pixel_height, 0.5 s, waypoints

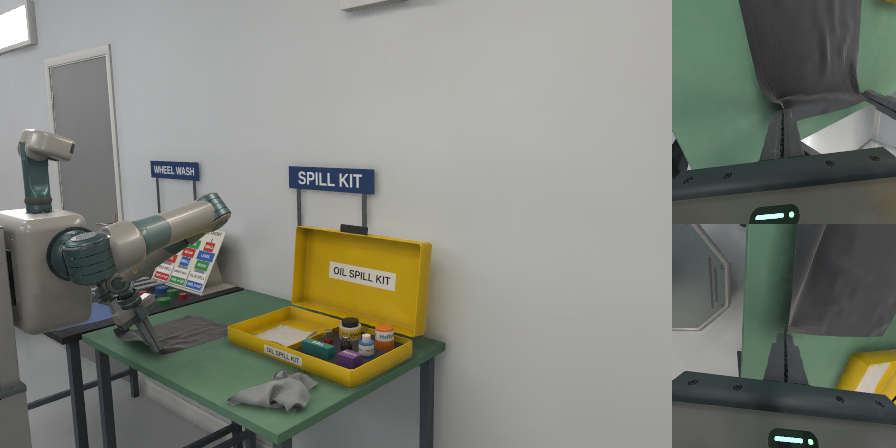R -580 660 1679, 31 92 23, 60 -37 71, 2. L -761 661 1875, 40 85 -35, 63 -53 -57, 2. Base. Camera 697, 0 16 99, 100 1 0

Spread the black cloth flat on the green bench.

R153352020500500500499 L119331021500500500498 B500500500
